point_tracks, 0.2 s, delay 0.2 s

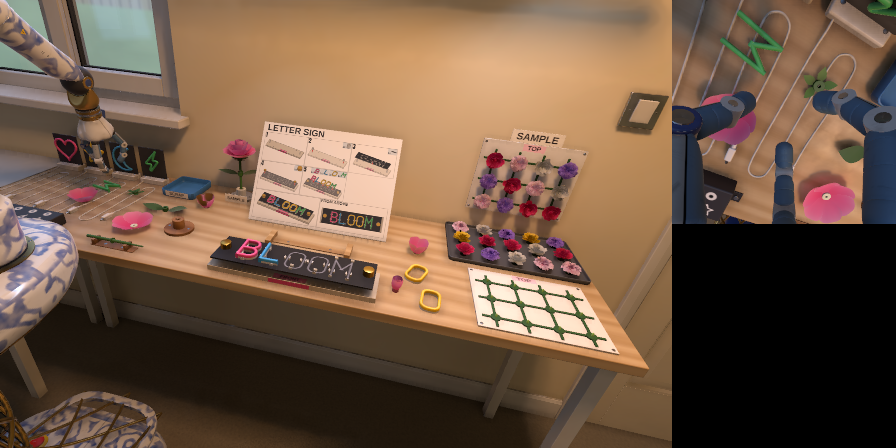R -701 -190 1127, -10 74 66, 96 25 -13, 56, tips 0 -36 147, 31 18 147, -31 18 147. Base. Camera 550, 8 -87 -48
0: (93.1, 125.2, 1.047)
1: (95.5, 158.4, 1.132)
2: (117.2, 163.9, 1.122)
3: (0.000, -0.036, 0.147)
4: (0.031, 0.018, 0.147)
5: (-0.031, 0.018, 0.147)
base: (0.000, 0.000, 0.000)

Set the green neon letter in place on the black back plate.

0: (88.9, 124.5, 1.103)
1: (90.4, 159.3, 1.176)
2: (107.6, 164.7, 1.154)
4: (0.032, 0.018, 0.147)
5: (-0.032, 0.018, 0.147)
